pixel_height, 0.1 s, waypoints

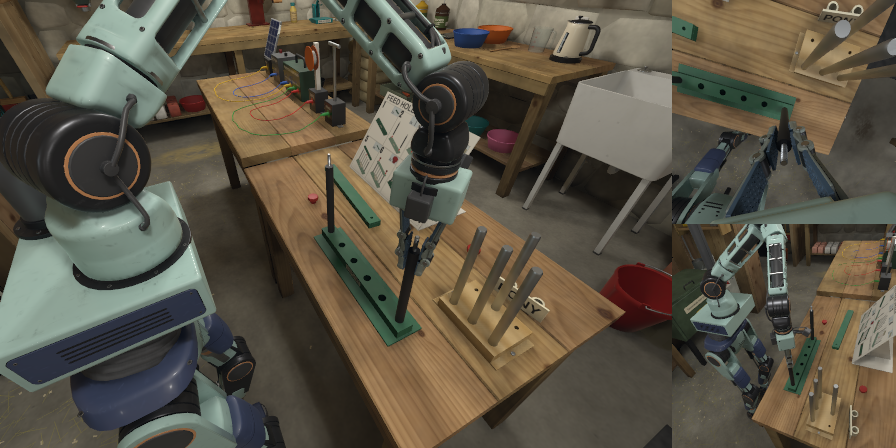R 130 403 371, 0 100 1, 85 1 -52, 19. Base. Camera 621, -1 65 76, 100 1 0

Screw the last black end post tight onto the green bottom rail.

R412259220499530500481 B501499500
